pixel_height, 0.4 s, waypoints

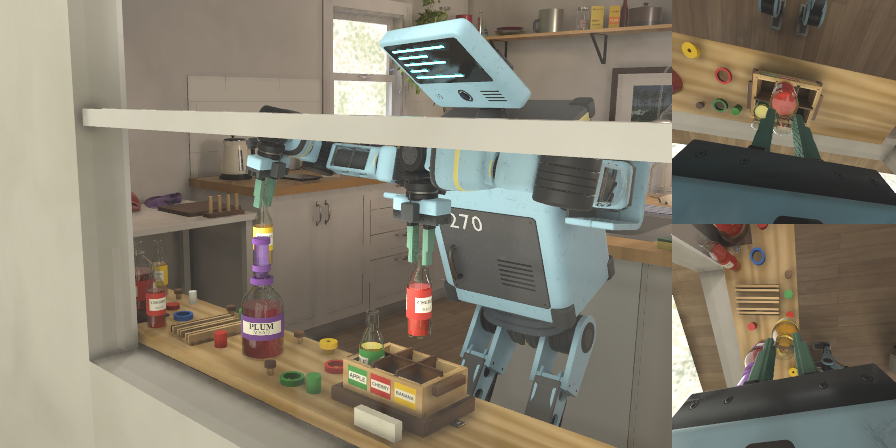R -185 258 1760, -17 98 12, 60 1 80, 25. L 169 310 1360, 0 100 0, 68 0 -73, 25. Base. Camera 599, 0 18 98, 100 0 0

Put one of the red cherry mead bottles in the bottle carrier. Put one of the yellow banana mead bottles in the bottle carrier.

R289206344500500500487 L396270276500500500487 B500500500
